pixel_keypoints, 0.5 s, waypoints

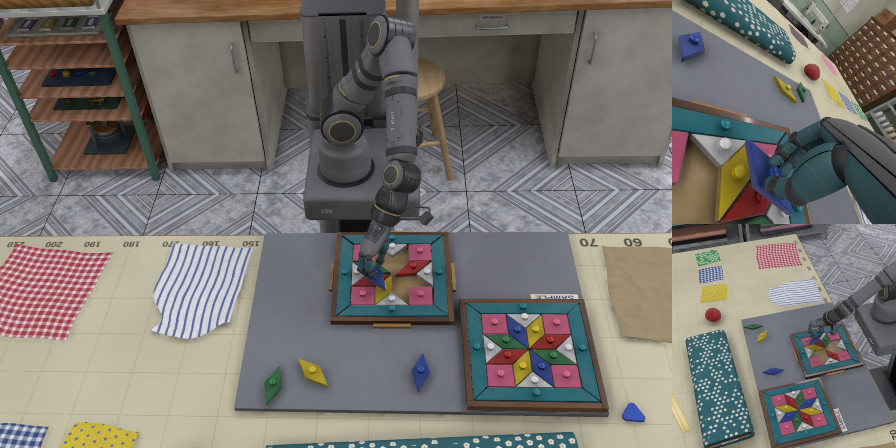R 83 99 1576, 6 71 70, -69 54 -48, 8, tips 13 28 104, 21 50 105, 5 49 105. Base. Camera 1270, -7 -70 -71

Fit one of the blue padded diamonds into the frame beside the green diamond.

R545481544550534540544540544t501503500i500498499m500499500 B500500500
